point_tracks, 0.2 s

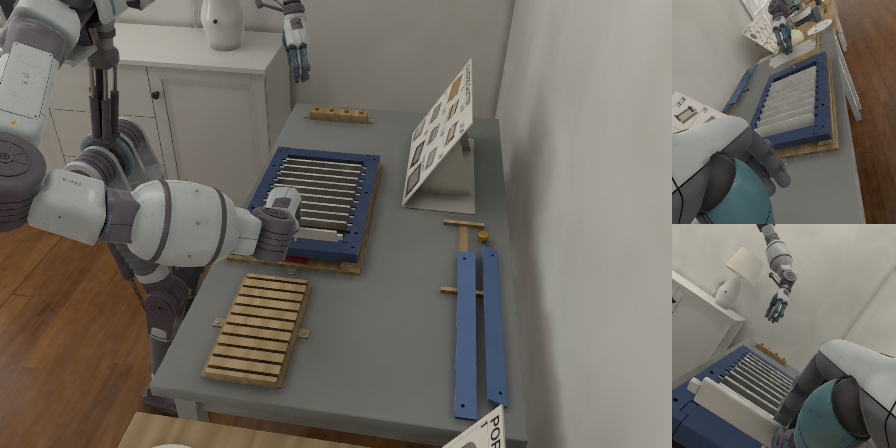R -108 6 1374, 8 42 90, 14 -90 41, 0, tips 20 48 153, 28 68 155, 6 68 154. L -124 -468 1895, 0 81 59, -31 -56 77, 50, tips 22 -23 153, 29 -93 155, 6 -93 154. Base. Camera 1736, 0 -81 -59
0: (277.9, 201.3, 1.266)
1: (286.1, 229.7, 1.370)
2: (287.6, 221.6, 1.378)
3: (0.020, 0.048, 0.153)
4: (0.028, 0.068, 0.155)
5: (0.006, 0.068, 0.154)
10: (293.1, 32.8, 1.824)
11: (291.8, 67.1, 1.921)
12: (297.7, 75.6, 1.868)
13: (0.022, -0.023, 0.153)
14: (0.029, -0.093, 0.155)
15: (0.006, -0.093, 0.154)
base: (0.000, 0.000, 0.000)

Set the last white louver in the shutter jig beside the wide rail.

0: (284.7, 194.1, 1.311)
1: (293.1, 219.6, 1.418)
2: (294.4, 211.6, 1.425)
3: (0.025, 0.074, 0.141)
4: (0.029, 0.048, 0.147)
5: (0.007, 0.059, 0.150)
10: (293.2, 32.8, 1.824)
11: (291.9, 67.2, 1.922)
12: (297.7, 75.6, 1.868)
